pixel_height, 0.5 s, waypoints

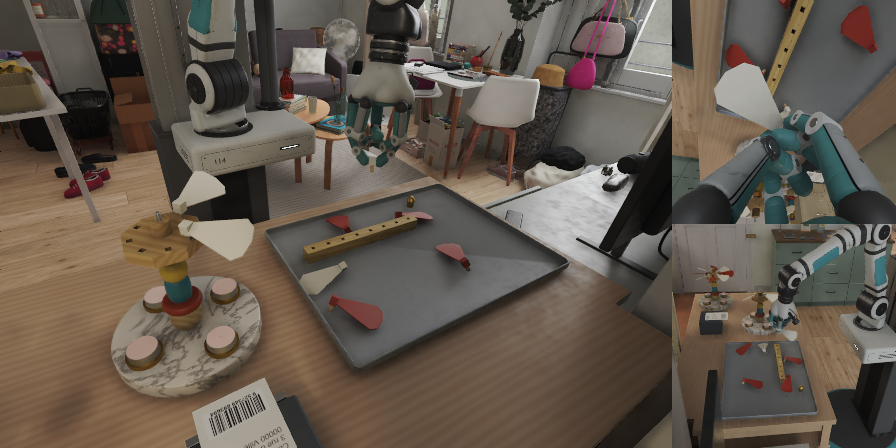R 70 242 566, -8 98 -18, -2 -19 -98, 25, tips 0 29 98, 12 -4 146, 5 -15 115, -4 -17 114, -12 -3 146. Base. Camera 431, 2 56 83, 100 -3 0

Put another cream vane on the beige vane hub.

R319149226505458507506t500499502i492500496m483498480r517499481l507500496
